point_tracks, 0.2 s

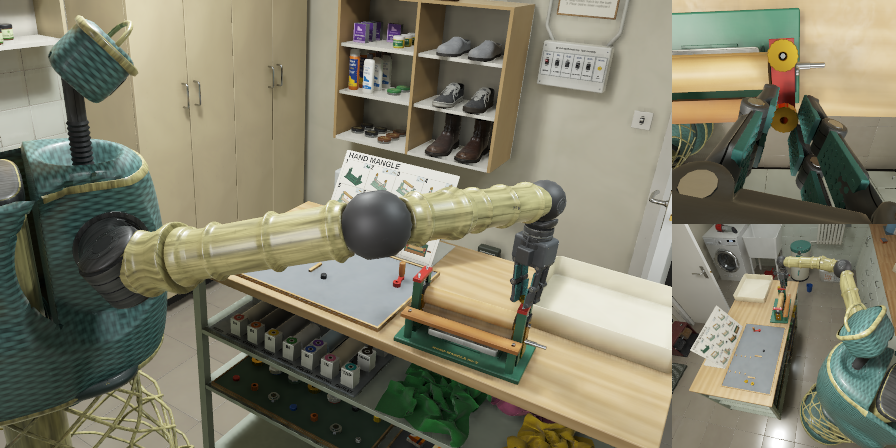R 431 161 1387, -4 91 40, 65 33 -68, 22. Base. Camera 908, 4 -91 -41
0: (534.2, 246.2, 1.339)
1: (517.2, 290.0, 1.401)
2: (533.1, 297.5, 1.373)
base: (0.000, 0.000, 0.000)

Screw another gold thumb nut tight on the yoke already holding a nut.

0: (534.3, 247.9, 1.340)
1: (519.0, 292.3, 1.399)
2: (531.4, 298.2, 1.377)
